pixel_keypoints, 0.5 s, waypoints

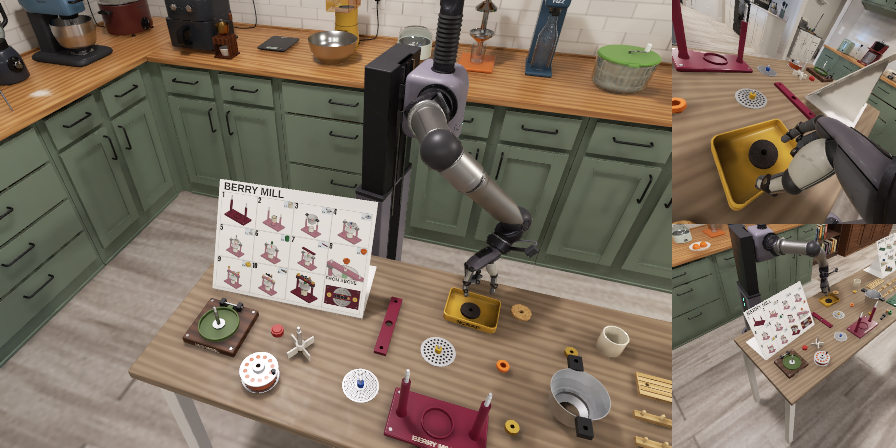R 364 171 1136, 6 96 26, -99 8 -7, 37, tips 13 6 105, 13 73 105, 5 37 62, -8 34 55. Base. Camera 921, -1 -77 -64

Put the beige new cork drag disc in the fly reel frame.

R682523499693587501669592497t500500500i500500500m500500500r500500500
